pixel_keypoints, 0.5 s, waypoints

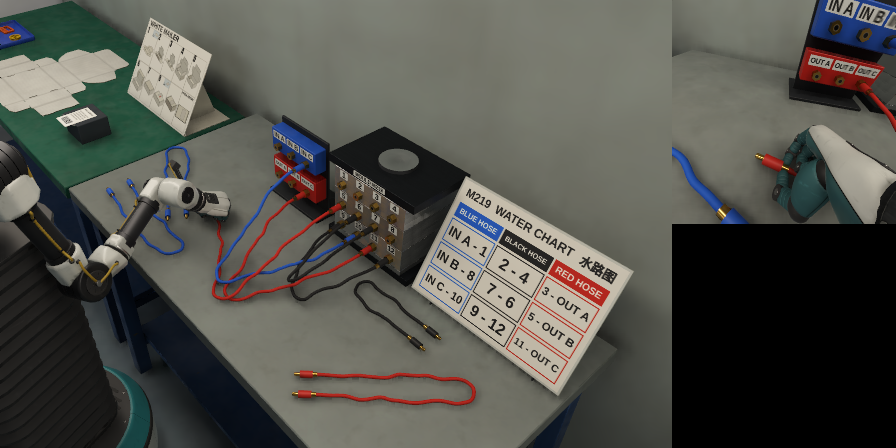R -352 -28 1863, -18 47 87, 91 -27 33, 0, tips 18 35 106, 19 56 107, 7 44 67, -10 40 60, -21 39 54. Base. Camera 2010, 1 -77 -64

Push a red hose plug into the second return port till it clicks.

R381441492377475493384473493t501508496i501493496m500501495r500501497l500501498 B500500500
